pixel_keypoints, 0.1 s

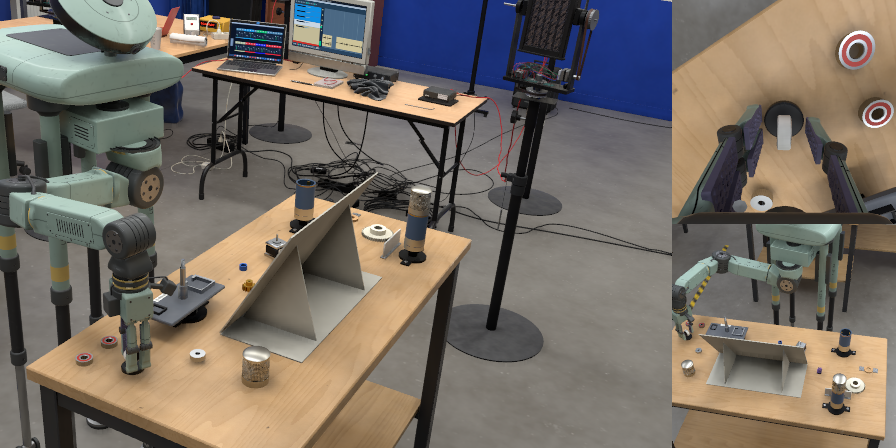R -382 243 1463, -9 91 41, -57 -38 73, 44. Base. Camera 1752, 8 -91 -41

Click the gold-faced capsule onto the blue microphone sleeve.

R296609500300696510295687490 B500500500
